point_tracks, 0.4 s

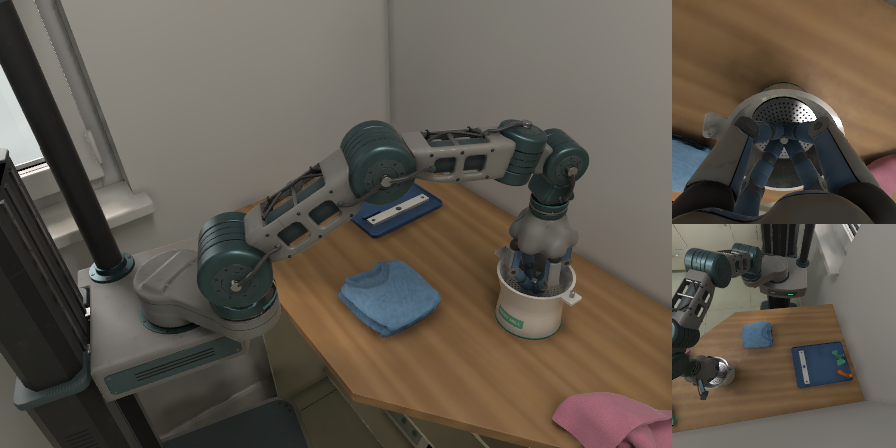R 365 104 976, 9 80 60, 15 58 -80, 6, tips 0 -12 157, 12 0 157, 0 13 157, -13 0 157. Base. Camera 793, -8 -79 -60
0: (543.0, 228.1, 0.905)
1: (530.4, 274.9, 0.987)
2: (536.7, 284.4, 0.966)
3: (0.000, -0.012, 0.157)
4: (0.012, 0.000, 0.157)
5: (0.000, 0.013, 0.157)
6: (-0.013, 0.000, 0.157)
base: (0.000, 0.000, 0.000)

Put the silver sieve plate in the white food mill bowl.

0: (541.5, 232.9, 0.911)
1: (529.9, 280.0, 0.991)
2: (534.7, 287.3, 0.975)
3: (0.000, 0.001, 0.150)
4: (-0.009, 0.000, 0.143)
5: (0.000, -0.008, 0.144)
6: (0.008, 0.000, 0.144)
